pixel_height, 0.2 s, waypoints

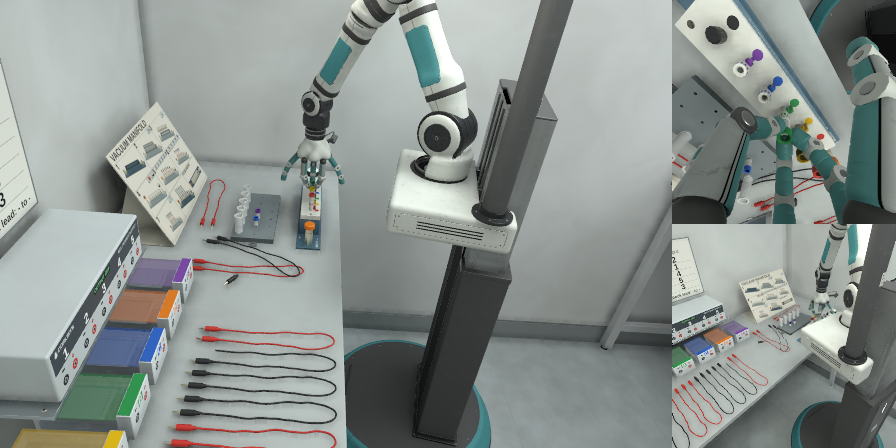R -7 714 1351, 1 100 -3, 1 -3 -100, 8, tips 0 -11 144, 90 -29 145, 7 10 145, -7 10 145, -89 -29 145. Base. Camera 843, 5 53 84, 100 -9 0

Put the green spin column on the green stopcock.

R312185118500500499504t500523483i500500500m486480484r514480484l500500500 B500500500
